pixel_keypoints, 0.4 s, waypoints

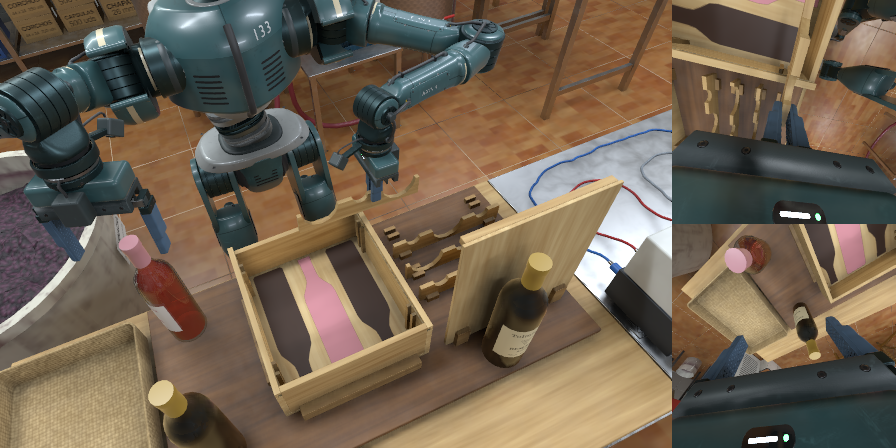R -291 30 608, 9 73 68, 100 -9 -4, 110. L 78 -64 935, 5 65 76, -38 -69 62, 8. Base. Camera 876, -9 -63 -77

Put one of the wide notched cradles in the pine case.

R241425500 L476425474477486472481496477 B500500500
